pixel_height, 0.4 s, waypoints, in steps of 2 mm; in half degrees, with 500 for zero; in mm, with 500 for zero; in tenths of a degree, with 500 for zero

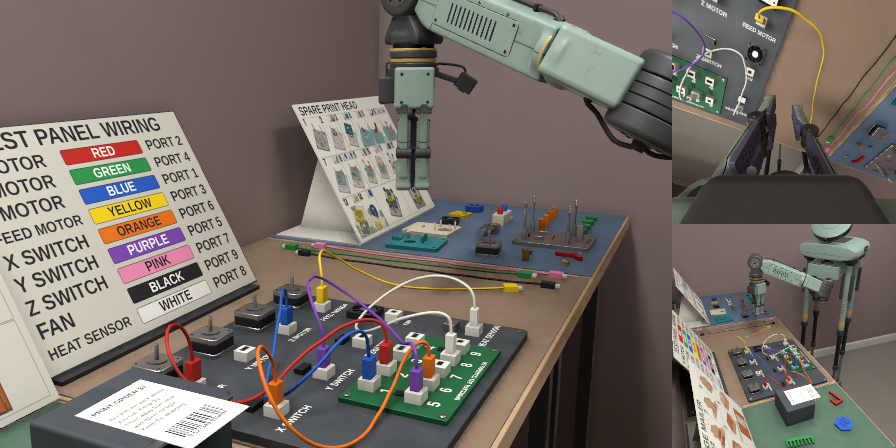R 106 156 1021, 1 100 -1, 5 1 100, 20. Base. Camera 1199, 0 22 98, 100 0 0

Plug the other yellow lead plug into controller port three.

R465196500485484452500 B500500500
